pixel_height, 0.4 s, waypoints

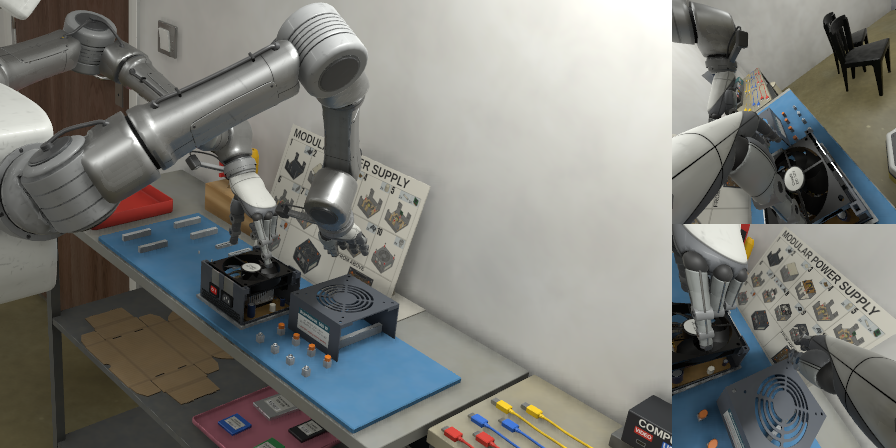R 62 791 1537, 0 100 0, 32 0 95, 36, tips 30 103 103, 27 151 110, 4 159 117, -19 150 112. L -100 788 1617, 0 100 -3, -67 2 74, 74, tips 9 10 133, 17 -112 134, 7 -47 81, -11 -43 71. Base. Camera 922, 4 41 91, 100 -9 0

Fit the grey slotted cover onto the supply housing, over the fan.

R330276131500500500464t493448486i492405526m503388470r508394479 L248249134500500500501t500499500i500499500m500500500r500500500
